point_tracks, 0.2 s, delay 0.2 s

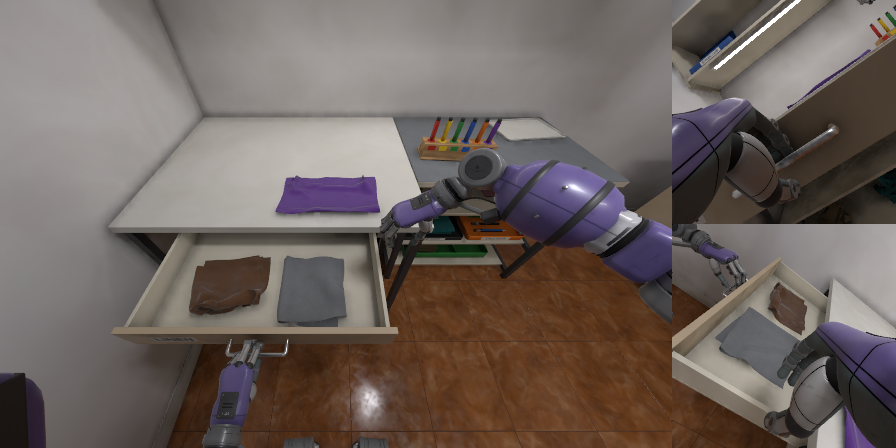R 161 42 543, 0 66 75, -100 0 0, 40, tips 15 19 124, 21 75 125, 4 74 125, -12 75 122. L -189 316 537, 0 -8 100, 0 100 8, 26, tips 15 -28 124, 23 -67 125, 6 -69 125, -10 -40 64. Base. Head 0 49. Camera 1329, 0 -66 -75
0: (414.9, 204.6, 0.452)
1: (414.1, 240.4, 0.542)
2: (389.2, 240.3, 0.543)
3: (0.015, 0.019, 0.124)
4: (0.021, 0.075, 0.125)
5: (0.004, 0.074, 0.125)
6: (-0.012, 0.075, 0.122)
10: (233.7, 397.4, 0.418)
11: (256.4, 363.7, 0.539)
12: (256.0, 345.7, 0.536)
13: (0.015, -0.028, 0.124)
14: (0.023, -0.067, 0.125)
15: (0.006, -0.069, 0.125)
16: (-0.010, -0.040, 0.064)
base: (0.000, 0.000, 0.000)
head: (0.002, 0.850)

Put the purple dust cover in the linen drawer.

0: (413.5, 204.6, 0.452)
1: (412.9, 240.4, 0.542)
2: (387.9, 240.3, 0.543)
5: (0.004, 0.075, 0.125)
6: (-0.013, 0.074, 0.122)
10: (232.3, 399.6, 0.412)
11: (255.6, 364.7, 0.533)
12: (255.1, 347.2, 0.530)
13: (0.015, -0.028, 0.125)
14: (0.023, -0.066, 0.125)
15: (0.006, -0.067, 0.125)
16: (-0.010, -0.040, 0.065)
